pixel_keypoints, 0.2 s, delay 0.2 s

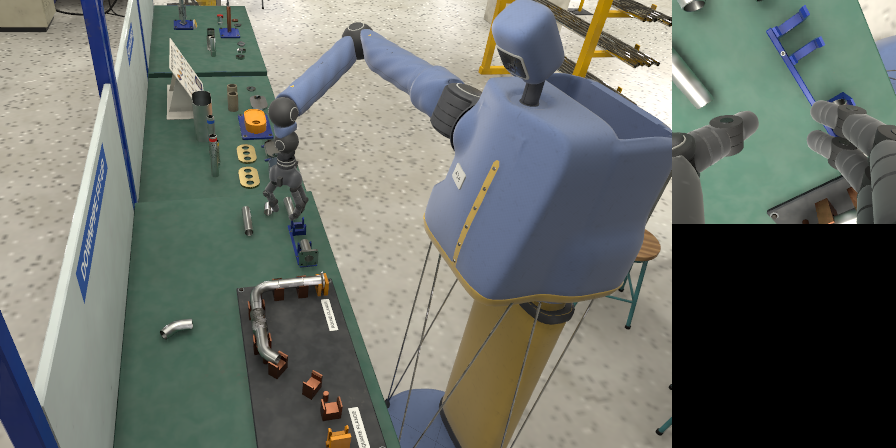R -173 -48 1856, -7 80 60, 92 29 -27, 46, tips 0 -35 176, 15 34 178, -15 34 178. Base. Camera 1240, 8 -79 -60

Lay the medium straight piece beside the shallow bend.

R452408551443450543459451556t500500500i500500500m500500500 B500500500
